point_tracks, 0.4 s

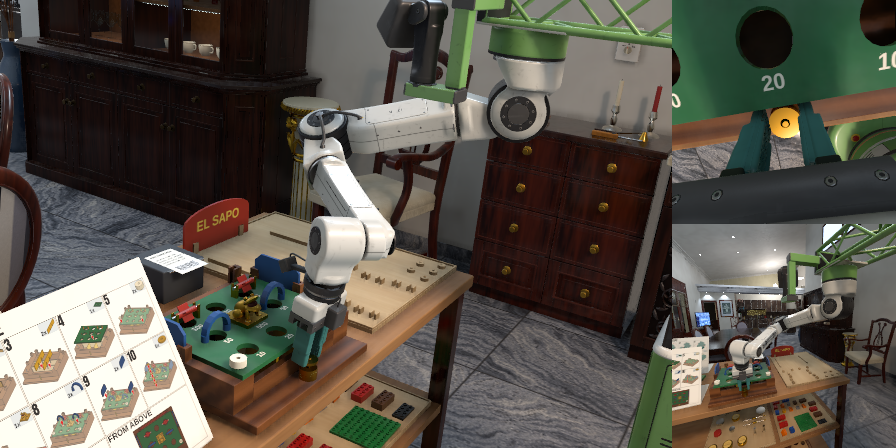R -50 222 1276, -22 88 43, 54 -26 80, 30. Base. Camera 720, 8 -93 -35
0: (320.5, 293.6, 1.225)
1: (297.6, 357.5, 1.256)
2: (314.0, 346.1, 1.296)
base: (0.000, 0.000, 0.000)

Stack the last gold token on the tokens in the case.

0: (320.0, 299.4, 1.229)
1: (299.4, 361.3, 1.266)
2: (311.4, 352.9, 1.295)
